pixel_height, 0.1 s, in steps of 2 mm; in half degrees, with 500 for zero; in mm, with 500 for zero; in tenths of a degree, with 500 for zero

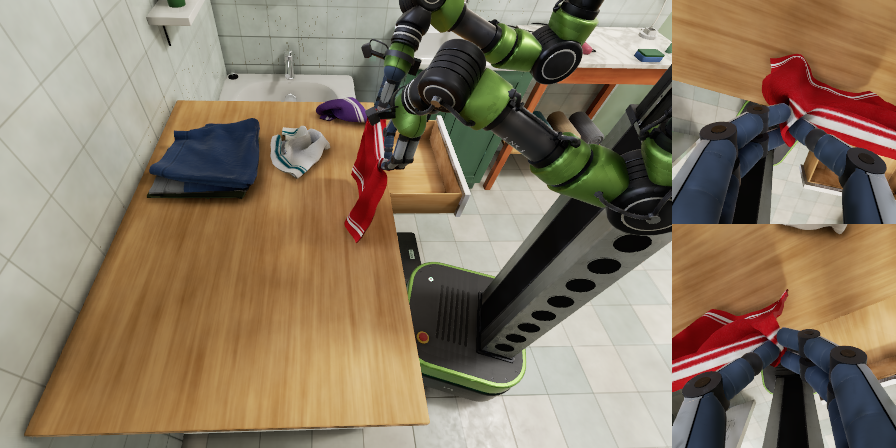R 125 469 731, -17 98 0, 28 5 96, 0, tips 0 -13 145, 12 2 146, -12 3 147. L 128 469 539, -13 99 -1, -23 -2 97, 0, tips 0 12 144, 12 -3 146, -12 -3 146. Base. Camera 1564, 3 78 62, 100 -3 0

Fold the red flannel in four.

R387107547500500500500t500523488i500483491m500480489 L397161547501500500500t500478489i500517491m500517491 B500500500
